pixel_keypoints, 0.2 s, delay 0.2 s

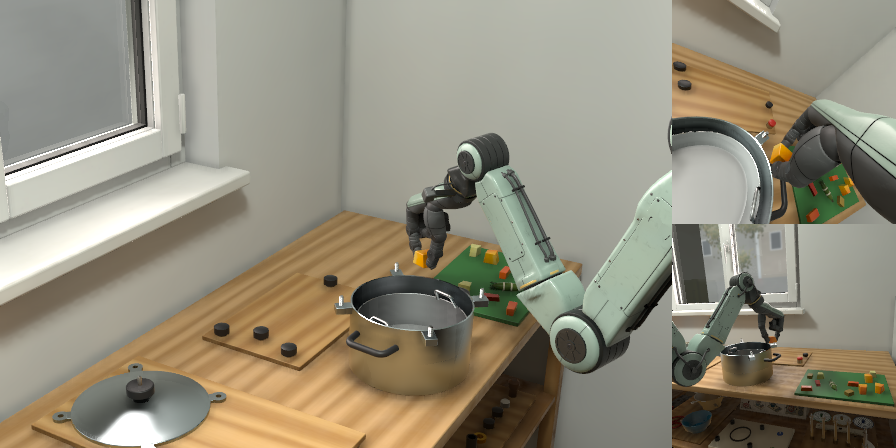R 167 59 1773, -3 92 38, -46 -35 81, 12, tips 19 35 149, 20 79 150, 8 53 76, -13 52 67. Base. Camera 1662, 2 -93 -37

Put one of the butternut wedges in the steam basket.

R570494443570591446563584440t501509498i501492498m500500500r500500500 B500500500
